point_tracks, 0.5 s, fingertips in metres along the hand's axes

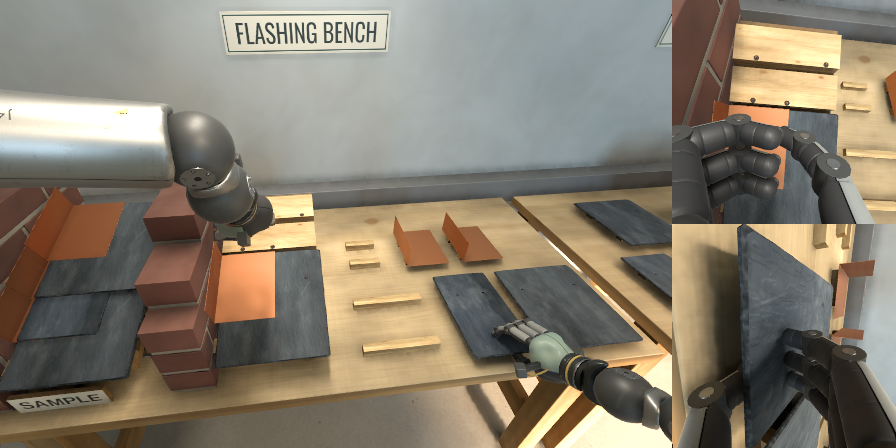R 389 256 727, -29 -6 95, -16 -98 -11, 4, tips 0 -15 143, 23 7 146, 0 7 147, -23 7 146. L -155 1 616, -7 17 98, 99 -9 9, 0, tips 0 0 145, 23 -11 108, 0 -11 108, -23 -11 108. Base. Head -10 35. Camera 666, 0 -81 -58
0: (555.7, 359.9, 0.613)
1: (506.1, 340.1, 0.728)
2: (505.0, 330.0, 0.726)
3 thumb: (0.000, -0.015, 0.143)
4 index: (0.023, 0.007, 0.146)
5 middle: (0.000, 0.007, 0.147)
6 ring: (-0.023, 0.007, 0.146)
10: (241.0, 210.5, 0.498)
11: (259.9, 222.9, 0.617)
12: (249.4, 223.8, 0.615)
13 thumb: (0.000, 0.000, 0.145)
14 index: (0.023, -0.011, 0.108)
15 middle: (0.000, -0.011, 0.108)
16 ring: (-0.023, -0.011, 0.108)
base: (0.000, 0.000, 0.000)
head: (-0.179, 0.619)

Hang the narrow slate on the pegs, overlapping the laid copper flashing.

0: (560.1, 370.0, 0.608)
1: (508.7, 331.0, 0.715)
2: (510.3, 324.2, 0.706)
3 thumb: (0.000, 0.004, 0.135)
4 index: (0.023, -0.006, 0.140)
5 middle: (0.000, -0.008, 0.140)
6 ring: (-0.023, -0.004, 0.141)
10: (241.0, 210.6, 0.498)
11: (260.0, 222.9, 0.617)
12: (249.3, 223.8, 0.615)
13 thumb: (0.000, 0.001, 0.146)
14 index: (0.023, -0.011, 0.109)
15 middle: (0.000, -0.011, 0.109)
16 ring: (-0.023, -0.011, 0.109)
head: (-0.178, 0.620)
